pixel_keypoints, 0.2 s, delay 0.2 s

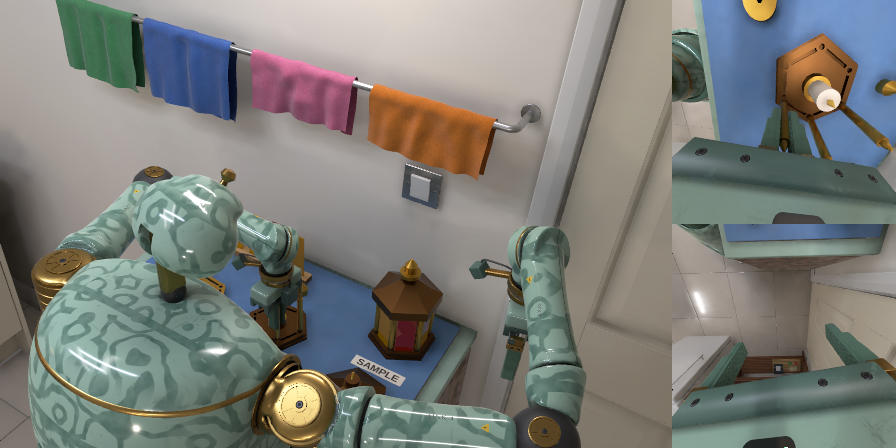R 301 209 1153, -3 80 59, 33 -55 76, 110. L -125 205 1441, -4 80 60, 58 -47 66, 11. Base. Camera 1119, 4 -80 -60

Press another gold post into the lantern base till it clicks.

R689604500 L440582502443641500438649505 B500500500
